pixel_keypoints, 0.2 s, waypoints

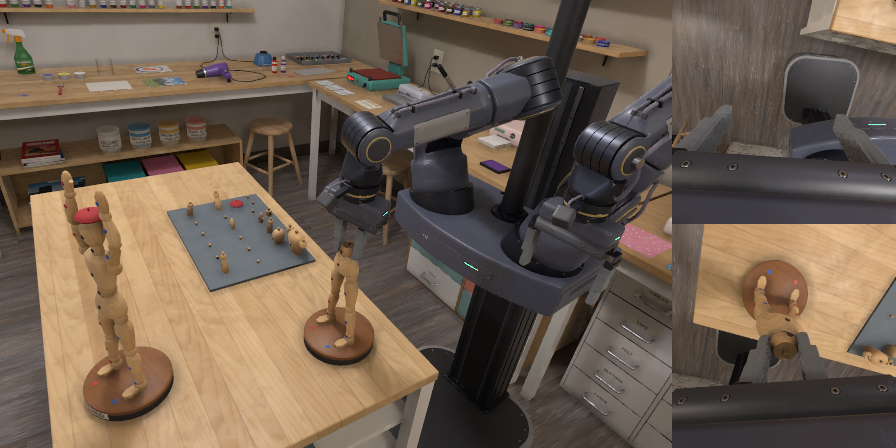R 22 45 844, -12 80 59, -83 -41 39, 29. L 369 86 759, -7 85 52, -60 -45 66, 110. Base. Camera 707, 7 -85 -52

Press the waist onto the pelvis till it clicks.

R521456501525547498497525504 L744483500685547500757608500 B500500500
